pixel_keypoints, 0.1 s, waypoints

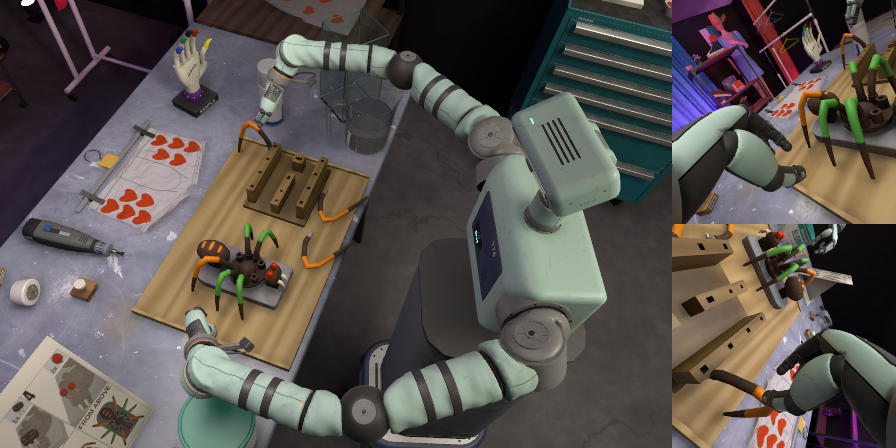R -198 -282 1406, -39 40 83, -34 78 -53, 13, tips 12 22 104, 13 57 105, 6 37 62. L -272 209 1103, 2 18 98, 59 79 -15, 12, tips 13 -22 104, 13 -57 106, 6 -37 62. Base. Camera 2173, 5 -55 -83

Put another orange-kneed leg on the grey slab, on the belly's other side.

R439304500430336502424351499t500500500i500500500m500500500 L356645500377656499367633500t500500500i500500499m500500500 B500500500
